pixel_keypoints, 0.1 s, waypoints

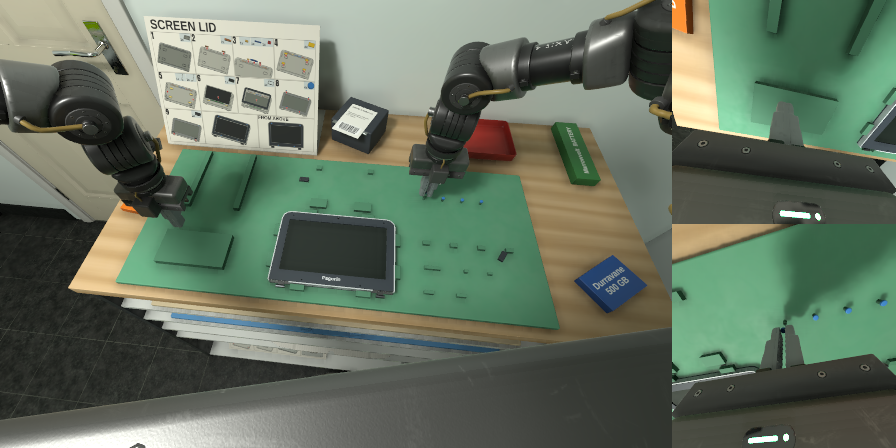R 211 -79 734, 0 53 85, 99 9 -6, 6. L -329 -8 652, 0 53 85, 99 9 -6, 0. Base. Head -7 58. Camera 631, 0 -53 -85

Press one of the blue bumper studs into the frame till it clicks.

R580393478564449481573450481 L313438499 B500500500 E501500
